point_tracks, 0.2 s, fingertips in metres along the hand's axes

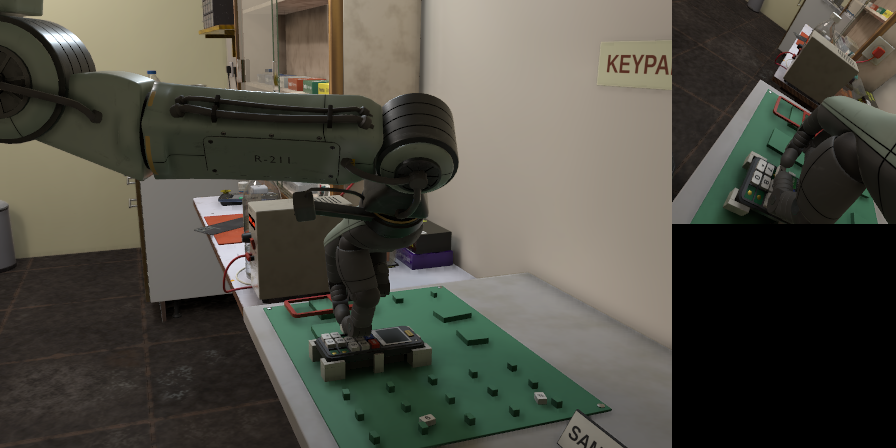R 15 120 740, -4 97 25, -23 -26 94, 0, tips 22 42 129, 24 68 131, 8 53 78, -13 51 69. Base. Camera 342, -1 -97 -26
0: (352.7, 227.0, 0.710)
1: (350.3, 331.7, 0.731)
2: (346.0, 324.6, 0.750)
3 thumb: (0.022, 0.042, 0.129)
4 index: (0.024, 0.068, 0.131)
5 middle: (0.008, 0.053, 0.078)
6 ring: (-0.013, 0.051, 0.069)
base: (0.000, 0.000, 0.000)

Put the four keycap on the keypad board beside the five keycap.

0: (352.3, 230.5, 0.711)
1: (349.4, 335.1, 0.732)
2: (345.0, 327.9, 0.751)
3 thumb: (0.023, 0.046, 0.127)
4 index: (0.026, 0.065, 0.130)
